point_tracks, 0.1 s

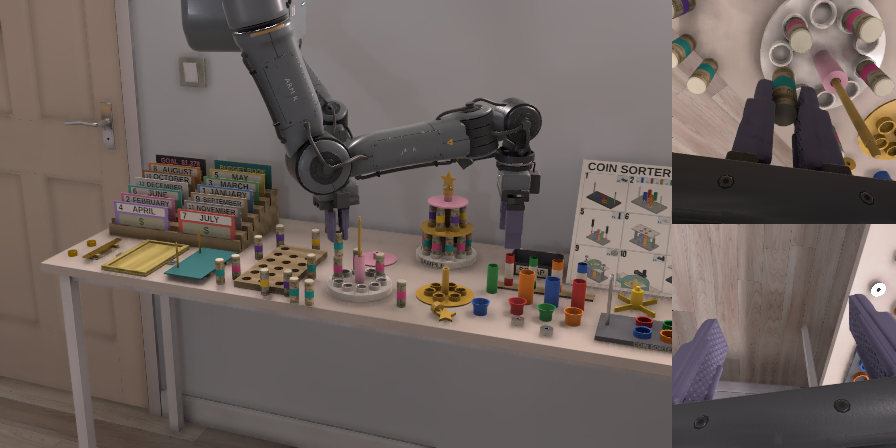R 318 15 1608, 1 95 32, 9 -32 94, 94. L 4 24 2017, 4 94 34, 93 -16 33, 19. Base. Camera 824, -1 -95 -32
0: (513.0, 167.7, 1.569)
1: (512.1, 241.9, 1.554)
2: (506.2, 221.1, 1.661)
10: (334.5, 183.7, 1.977)
11: (344.6, 232.2, 2.024)
12: (328.8, 235.1, 2.011)
base: (0.000, 0.000, 0.000)

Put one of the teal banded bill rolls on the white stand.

0: (513.0, 167.7, 1.569)
1: (512.1, 241.8, 1.554)
2: (506.2, 221.1, 1.661)
10: (334.4, 186.7, 1.979)
11: (344.3, 235.1, 2.026)
12: (329.2, 237.9, 2.014)
